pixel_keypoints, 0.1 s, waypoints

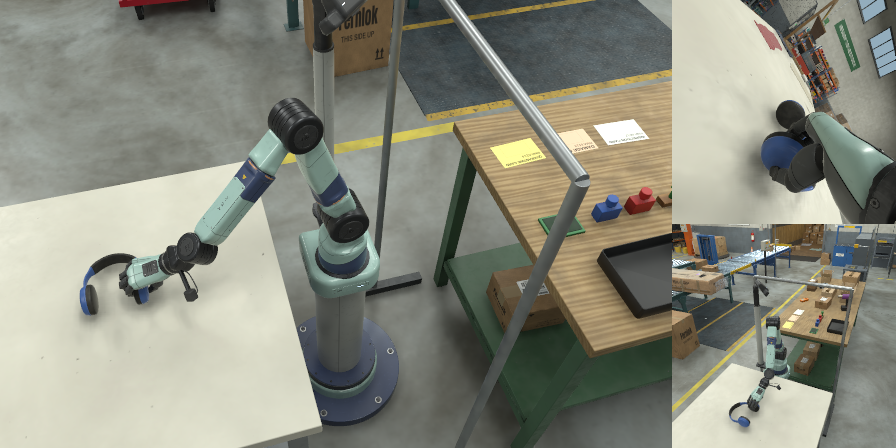R -508 172 1551, -38 42 82, -88 10 -46, 28, tips 16 22 124, 20 65 126, 4 66 125, -13 67 121, -28 61 109. Camera 2244, 0 -64 -77

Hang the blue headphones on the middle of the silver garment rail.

R312559471313583471300586475t500531489i500481494m500489496r500499500l501498500
